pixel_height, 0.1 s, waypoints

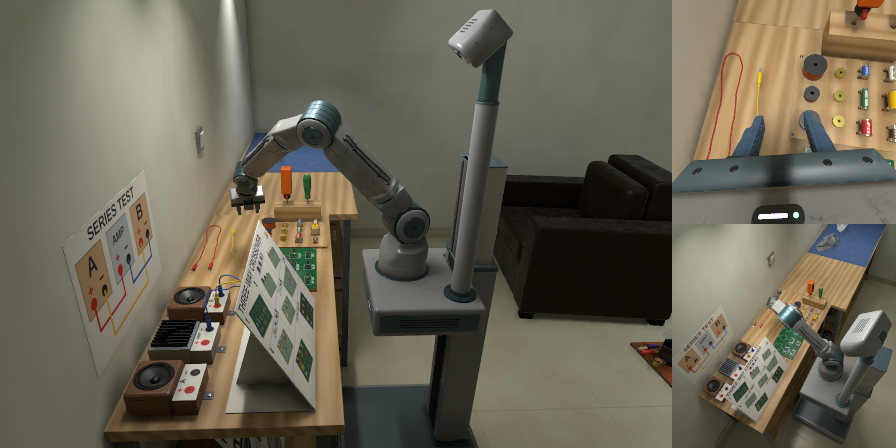R -303 628 1475, -13 79 60, 97 -3 25, 50. Base. Camera 779, 0 42 91, 100 -1 0

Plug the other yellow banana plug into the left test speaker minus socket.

R237214107528502509500 B500500500
